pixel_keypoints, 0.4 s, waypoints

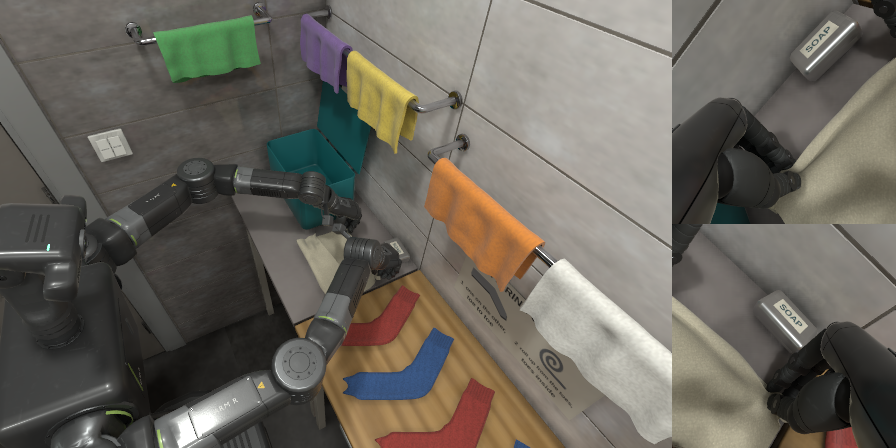R 115 129 1086, -7 63 78, 75 -48 46, 0, tips 15 40 124, 22 52 126, 4 50 125, -13 47 121, -28 49 109. L 37 22 1189, -2 65 76, -97 18 -18, 0, tips 15 -38 125, 19 -50 125, 5 -49 127, -13 -47 121, -27 -49 109. Base. Camera 1755, 0 -69 -73

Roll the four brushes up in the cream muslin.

R542527483533566486538561486t500508497i499492497m500498499r500500500l500500500 L507465483504506486510504485t503476491i500514494m499507496r500499501l500500500
